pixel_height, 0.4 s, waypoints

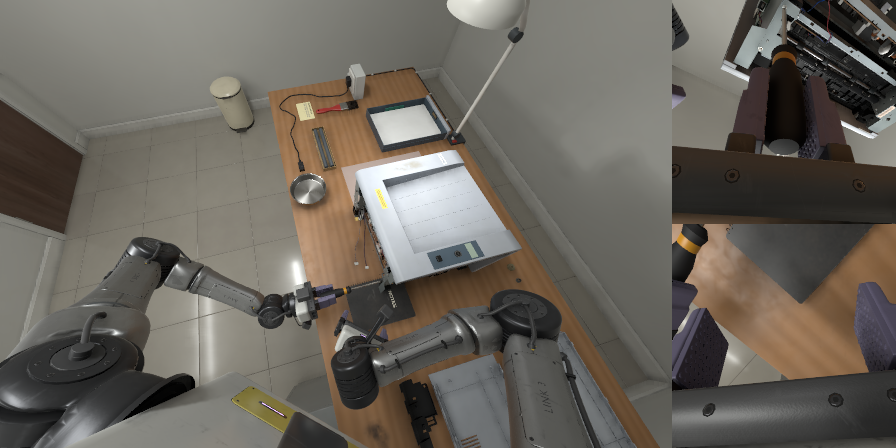R 68 631 -10, 20 88 43, 90 0 -43, 94. L -15 692 79, 97 0 26, -24 42 88, 24. Base. Head 24 66. Camera 826, 0 91 41, 100 0 0

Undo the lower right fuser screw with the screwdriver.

R361327195 L329294134588501524477 E499500
